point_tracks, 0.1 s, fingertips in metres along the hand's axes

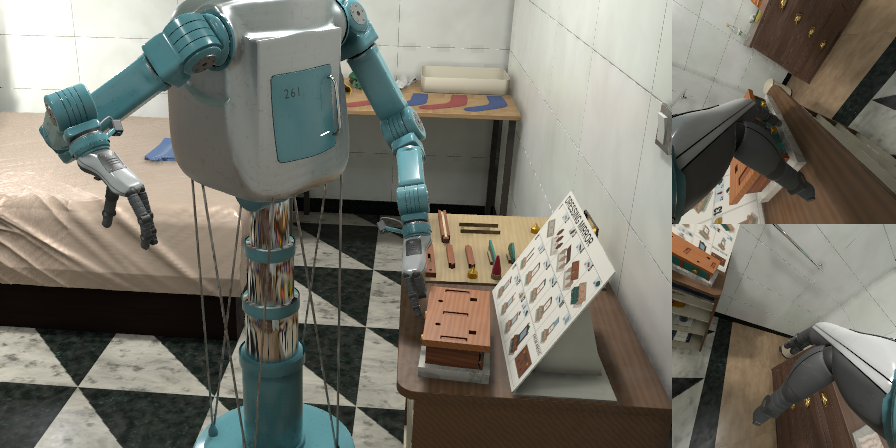R -351 10 1293, -1 92 38, 77 25 -58, 96, tips 15 -12 123, 21 106 124, 4 106 125. L 186 167 1683, 24 92 32, 19 -37 91, 71, tips 15 12 123, 16 -105 124, 7 -43 75. Base. Camera 832, 1 -93 -38
0: (120.3, 161.0, 1.247)
1: (106.4, 220.4, 1.327)
2: (148.7, 238.0, 1.259)
3 thumb: (0.015, -0.012, 0.123)
4 index: (0.021, 0.106, 0.124)
5 middle: (0.004, 0.106, 0.125)
10: (407.9, 249.5, 1.644)
11: (421.3, 289.6, 1.724)
12: (417.7, 308.7, 1.641)
13 thumb: (0.015, 0.012, 0.123)
14 index: (0.016, -0.105, 0.124)
15 middle: (0.007, -0.043, 0.075)
base: (0.000, 0.000, 0.000)

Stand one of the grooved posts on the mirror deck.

0: (120.3, 161.2, 1.247)
1: (106.3, 220.5, 1.327)
2: (148.7, 238.2, 1.259)
10: (407.0, 248.4, 1.643)
11: (420.4, 288.8, 1.723)
12: (416.9, 307.5, 1.641)
13 thumb: (0.015, 0.011, 0.124)
14 index: (0.015, -0.102, 0.125)
